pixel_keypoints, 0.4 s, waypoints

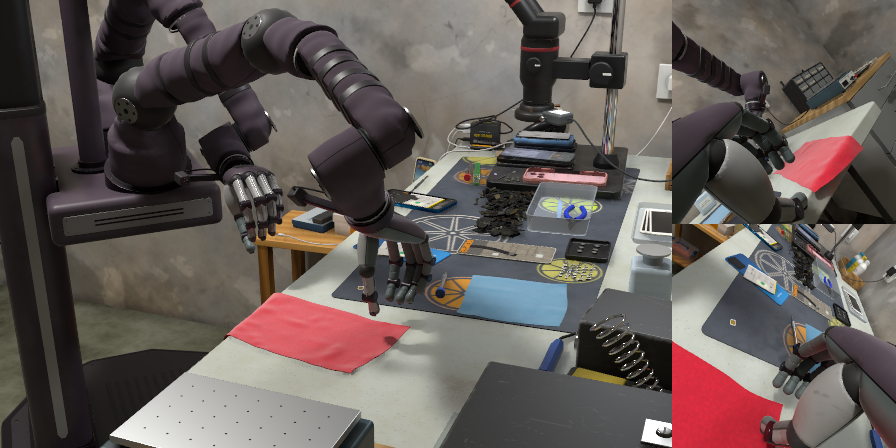R 68 106 1226, 3 94 34, 58 -29 76, 34, tips 15 17 140, 21 66 141, 4 66 140, -12 67 136, -27 70 121. L -135 24 1405, 26 91 -34, -24 40 89, 35, tips 15 -17 139, 21 -67 141, 4 -67 140, -12 -68 136, -27 -71 121. Camera 564, -3 -94 -34

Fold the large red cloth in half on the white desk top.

R550524502543651504559630503t500500500m500499500l500500500 L428467519425571504425545503t500500500i500500500m500500500r500499500l500500500
